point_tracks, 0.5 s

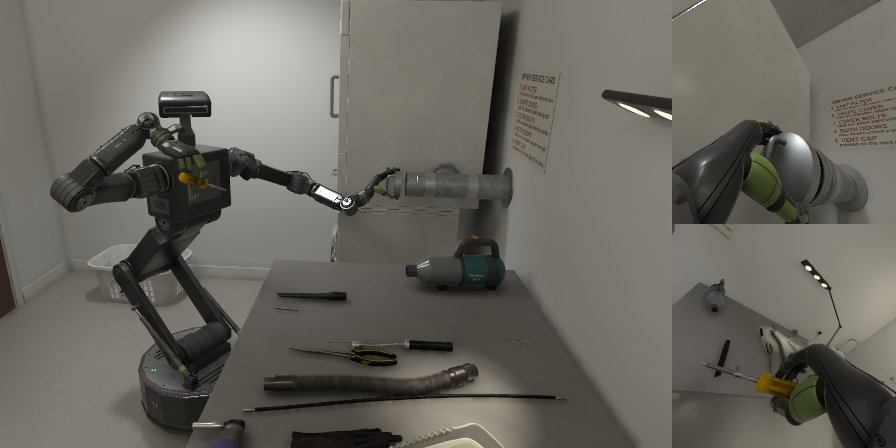R -424 -131 1476, 25 95 18, 84 -12 -53, 23, tips 15 27 124, 24 66 125, 6 65 125, -10 43 56, -22 41 51. L 256 -170 2057, 100 5 -6, -6 98 -19, 96, tips 15 15 121, 21 -108 122, 4 -108 125, -12 -106 122, -28 -106 100. Base. Camera 747, 2 -95 -33
0: (182.6, 140.9, 1.454)
1: (190.0, 181.0, 1.487)
2: (199.8, 178.6, 1.465)
3: (0.015, 0.027, 0.124)
4: (0.024, 0.066, 0.125)
5: (0.006, 0.065, 0.125)
6: (-0.010, 0.043, 0.056)
7: (-0.022, 0.041, 0.051)
10: (367.2, 181.4, 2.064)
11: (395.2, 196.0, 2.046)
12: (396.2, 169.5, 2.068)
13: (0.015, 0.015, 0.121)
14: (0.021, -0.108, 0.122)
15: (0.004, -0.108, 0.125)
16: (-0.012, -0.106, 0.122)
17: (-0.028, -0.106, 0.100)
base: (0.000, 0.000, 0.000)

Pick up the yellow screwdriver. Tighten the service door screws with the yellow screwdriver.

0: (182.5, 140.7, 1.454)
1: (191.7, 180.4, 1.483)
2: (198.0, 178.9, 1.469)
3: (0.019, 0.058, 0.112)
4: (0.021, 0.051, 0.120)
5: (0.006, 0.049, 0.118)
10: (369.6, 177.2, 2.058)
11: (396.1, 194.2, 2.042)
12: (399.6, 168.5, 2.063)
13: (0.012, 0.003, 0.123)
14: (0.020, -0.101, 0.124)
15: (0.005, -0.098, 0.126)
16: (-0.010, -0.101, 0.123)
